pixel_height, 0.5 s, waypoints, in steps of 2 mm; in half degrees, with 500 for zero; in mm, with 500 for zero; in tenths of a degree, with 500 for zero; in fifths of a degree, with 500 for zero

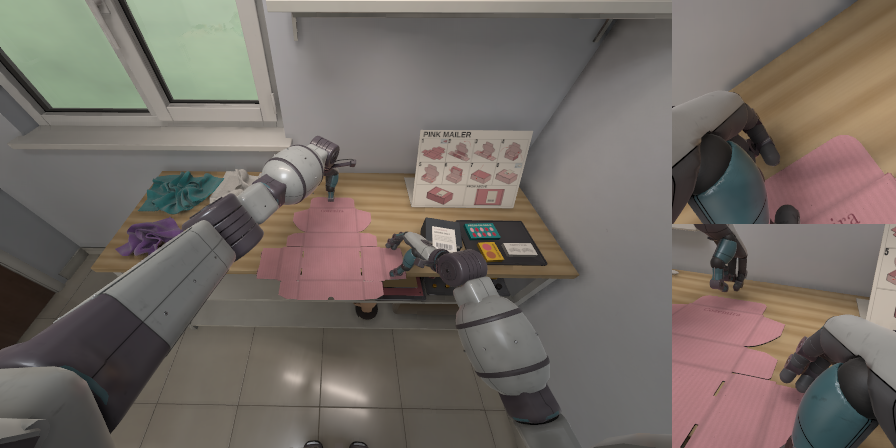R 189 706 445, -46 88 10, 5 -8 100, 80, tips 22 8 153, 30 108 155, 6 108 155. L -18 719 754, 0 96 -29, -2 -29 -96, 29, tips 24 -24 133, 24 -92 135, 8 -54 93. Base. Head 1 50. Camera 1514, 0 77 64, 100 0 0

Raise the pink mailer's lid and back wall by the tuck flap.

R395260393507499501499t500500500i500500500m500500500 L333196395500499500501t500500501i500500500m500500500 B500500500
